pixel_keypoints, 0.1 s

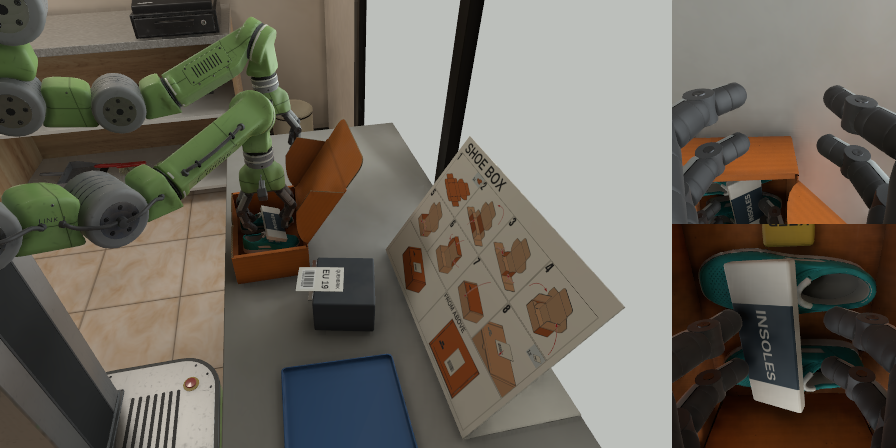R -151 -9 970, 2 78 63, -98 13 -13, 51, tips 18 -34 146, 18 33 147, -18 34 147, -18 -33 147. L -142 -194 1080, 11 76 64, 97 -21 8, 48, tips 18 32 147, 18 -31 147, -18 -31 146, -18 31 147. Base. Camera 658, -2 -78 -63

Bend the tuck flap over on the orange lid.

R424420495445486495417491496t500500500i500500500m500500500r500500500 L432314500456378500428386500t500499500i500500500m500500500r500500500 B500500500
